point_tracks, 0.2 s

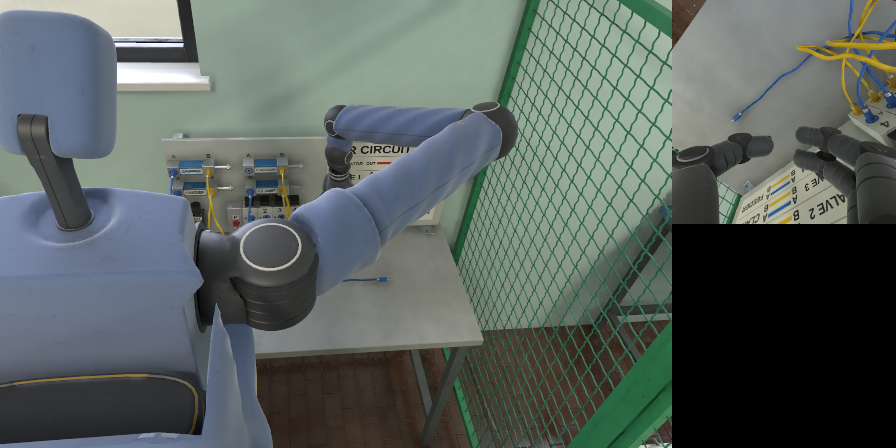R 13 -18 1587, 2 68 73, -77 -46 45, 23, tips 0 -23 159, 15 22 160, -15 22 160. Base. Camera 1289, 5 -74 -68
0: (338.6, 189.4, 1.499)
1: (344.6, 220.4, 1.577)
2: (334.0, 214.1, 1.597)
3: (0.000, -0.023, 0.159)
4: (0.015, 0.022, 0.160)
5: (-0.015, 0.022, 0.160)
base: (0.000, 0.000, 0.000)

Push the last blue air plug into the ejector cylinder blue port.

0: (347.7, 200.3, 1.514)
1: (353.4, 231.2, 1.589)
2: (344.2, 224.0, 1.613)
